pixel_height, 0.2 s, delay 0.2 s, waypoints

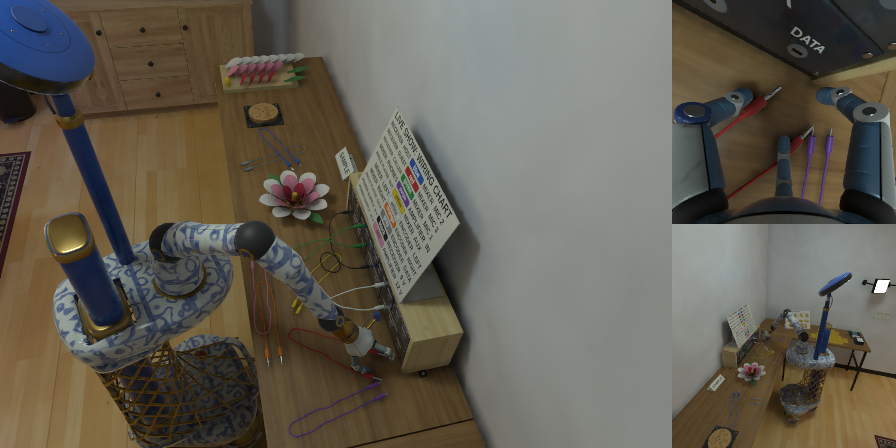R 199 1394 736, 59 81 -1, 12 -10 -99, 80, tips 0 -48 146, 42 24 146, -41 23 147. Base. Camera 1430, 4 74 67, 100 -5 0

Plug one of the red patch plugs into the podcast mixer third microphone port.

R374349045490503502468t500517486i485491486m515492485 B500500500
